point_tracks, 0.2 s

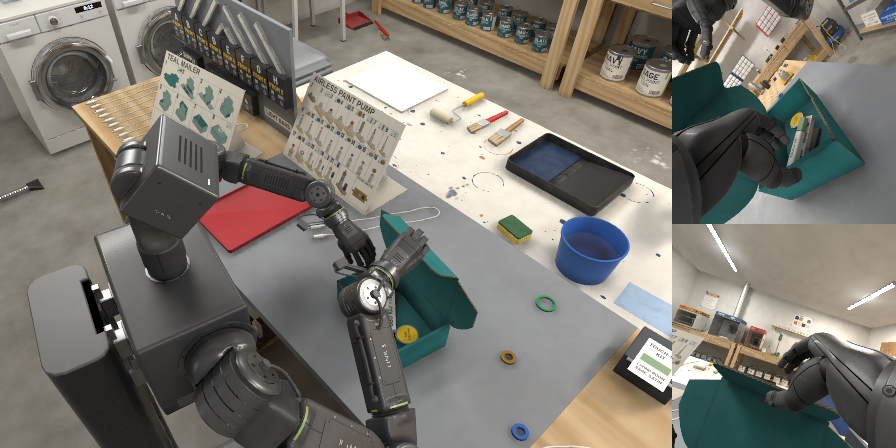R 144 42 1099, 25 -9 96, 62 -75 -23, 34, tips 12 17 105, 18 63 105, 4 63 106, -11 64 102, -23 66 92. L 51 102 1305, 23 76 60, -60 -37 70, 34, tips 12 -16 105, 18 -62 105, 2 -63 105, -11 -63 102, -23 -66 92. Base. Camera 1089, 0 -72 -69
0: (395.0, 250.6, 0.983)
1: (394.9, 252.1, 1.105)
2: (411.5, 233.4, 1.093)
3: (0.012, 0.017, 0.105)
4: (0.018, 0.063, 0.105)
5: (0.004, 0.063, 0.106)
6: (-0.011, 0.064, 0.102)
7: (-0.023, 0.066, 0.092)
10: (344.9, 227.4, 1.233)
11: (348.7, 259.2, 1.324)
12: (362.3, 268.4, 1.286)
13: (0.012, -0.016, 0.105)
14: (0.018, -0.062, 0.105)
15: (0.002, -0.063, 0.105)
16: (-0.011, -0.063, 0.102)
17: (-0.023, -0.066, 0.092)
base: (0.000, 0.000, 0.000)

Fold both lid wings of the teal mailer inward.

0: (421.5, 278.3, 0.936)
1: (410.5, 273.0, 1.059)
2: (430.5, 255.4, 1.049)
3: (0.012, 0.016, 0.105)
6: (-0.011, 0.063, 0.102)
7: (-0.023, 0.065, 0.092)
10: (343.1, 216.6, 1.230)
11: (344.0, 251.6, 1.316)
12: (360.8, 258.1, 1.283)
13: (0.012, -0.016, 0.104)
15: (0.004, -0.063, 0.105)
17: (-0.024, -0.065, 0.092)
